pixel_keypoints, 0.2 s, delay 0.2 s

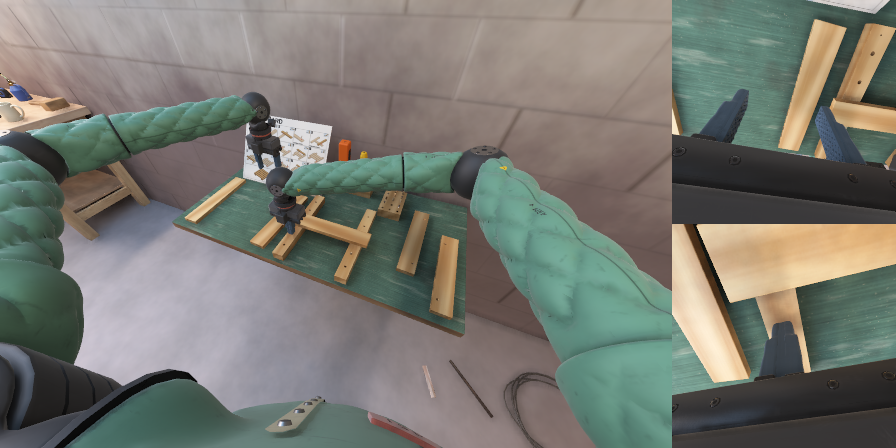R -160 22 803, -1 69 72, 92 29 -27, 0. L -247 -210 836, 0 69 72, 90 32 -31, 73. Base. Head 11 45. Camera 642, 0 -70 -72

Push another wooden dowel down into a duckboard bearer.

R451475517453512514458514514 L426368501444419501424410501 B500500500 E500500
